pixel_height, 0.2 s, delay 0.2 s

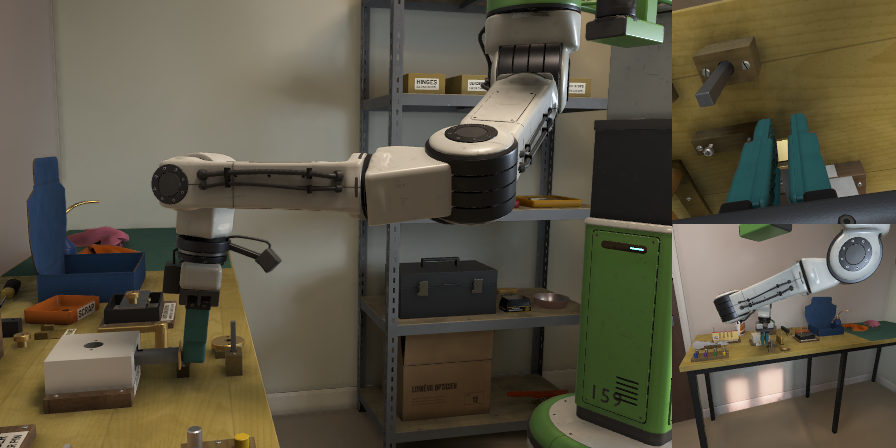R -187 275 780, -11 99 -2, 21 0 -98, 13. Base. Camera 318, 0 13 99, 100 -1 0

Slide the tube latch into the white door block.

R188349044500500500488 B500500500
